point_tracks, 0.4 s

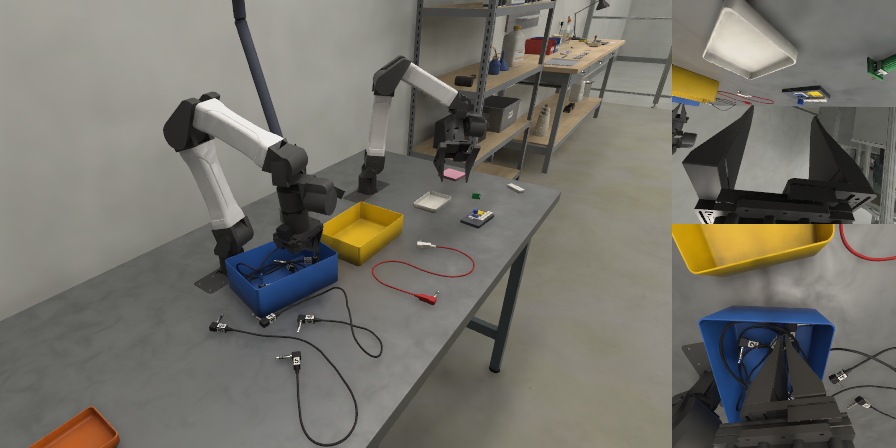R -49 58 1028, 11 82 56, 79 27 -54, 6. L 379 -145 1376, -4 92 -38, 100 3 -2, 75. Camera 1474, -1 -88 -48
0: (307.4, 205.0, 0.960)
1: (310.4, 245.6, 1.035)
2: (318.6, 248.8, 1.021)
10: (450.8, 145.8, 1.422)
11: (468.2, 178.2, 1.375)
12: (438.4, 177.4, 1.377)

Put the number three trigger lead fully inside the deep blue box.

0: (308.7, 205.4, 0.956)
1: (312.7, 245.9, 1.031)
2: (319.5, 249.4, 1.017)
10: (450.8, 145.8, 1.422)
11: (468.2, 178.3, 1.375)
12: (438.4, 177.4, 1.377)
